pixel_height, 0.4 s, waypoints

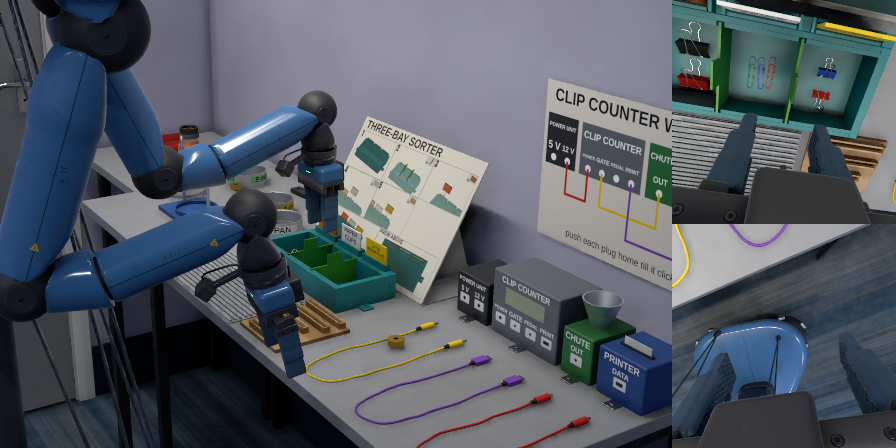R -75 713 1373, 19 98 7, 35 0 -94, 94. L -25 706 1911, 4 100 2, 53 0 -85, 48. Base. Camera 851, 0 35 94, 100 0 0

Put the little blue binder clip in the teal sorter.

R283351139 L300205170502500498546 B500500500
